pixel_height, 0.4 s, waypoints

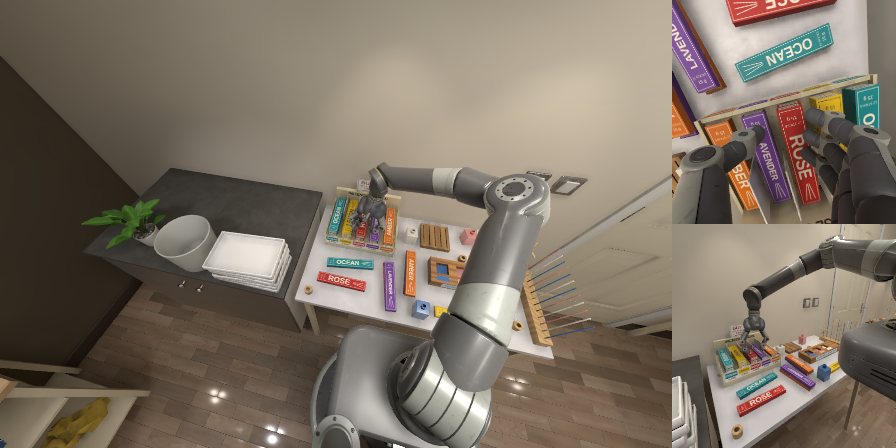R 134 796 594, -10 100 -2, -87 -7 50, 51, tips 0 -38 176, 30 36 178, 0 36 178, -30 37 178. Base. Camera 950, 0 79 61, 100 0 0

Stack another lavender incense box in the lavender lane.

R374235157499580500501t500500500i500500500m500500500r500500500 B500500500
